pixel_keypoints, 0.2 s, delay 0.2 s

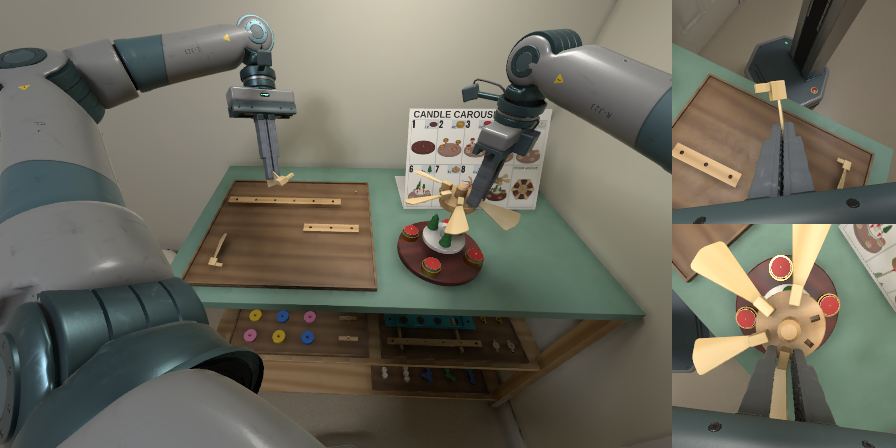R 301 -56 579, -1 72 69, 75 -45 48, 18. L -136 -108 579, 11 98 15, -85 17 -50, 2. Base. Head 40 43. Camera 567, 0 -73 -68

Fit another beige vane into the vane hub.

R673351418641450417647425456 L454363486464443406469445412 B500500500
